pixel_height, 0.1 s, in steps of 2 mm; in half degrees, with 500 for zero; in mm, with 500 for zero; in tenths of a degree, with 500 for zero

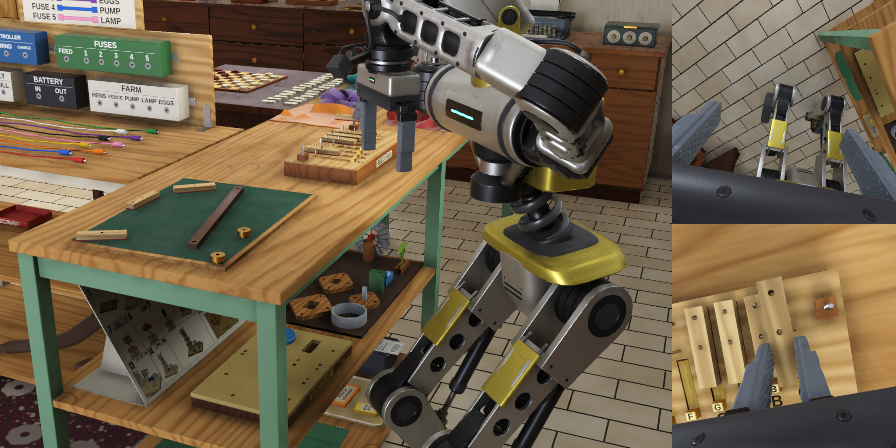R 65 511 2203, -32 94 12, 37 1 93, 21. L 74 331 1181, 0 100 0, -38 0 93, 110. Base. Camera 1371, 0 35 94, 100 -1 0

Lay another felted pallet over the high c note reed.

R361116425500502500479 L385151520 B500500500
